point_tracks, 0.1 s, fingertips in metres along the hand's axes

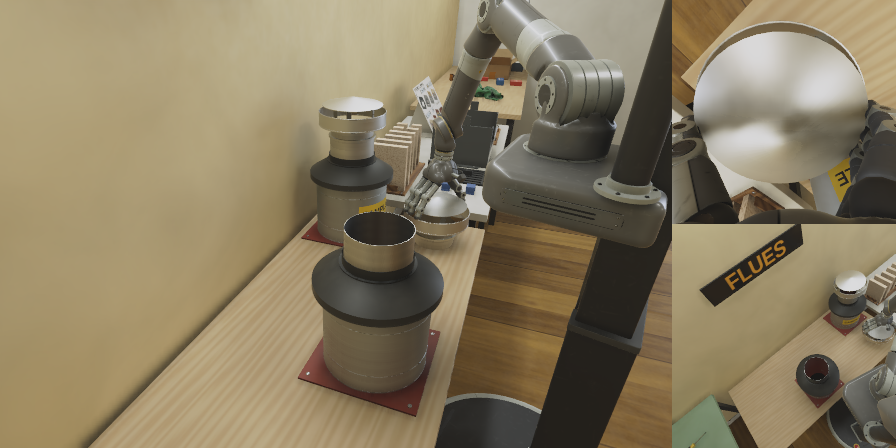R 347 -60 1539, -2 89 46, -88 20 -43, 152, tips 0 -113 162, 30 104 170, 0 108 166, -30 104 169. Camera 809, 0 -88 -47
0: (440.1, 173.1, 1.484)
1: (454.5, 201.2, 1.576)
2: (415.4, 210.3, 1.502)
3 thumb: (0.000, -0.113, 0.162)
4 index: (0.030, 0.104, 0.170)
5 middle: (0.000, 0.108, 0.166)
6 ring: (-0.030, 0.104, 0.169)

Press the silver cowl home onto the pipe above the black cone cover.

0: (439.8, 173.8, 1.485)
1: (454.4, 201.7, 1.577)
2: (415.4, 211.1, 1.503)
3 thumb: (0.000, -0.077, 0.178)
4 index: (0.030, 0.083, 0.179)
5 middle: (0.000, 0.093, 0.173)
6 ring: (-0.030, 0.082, 0.179)
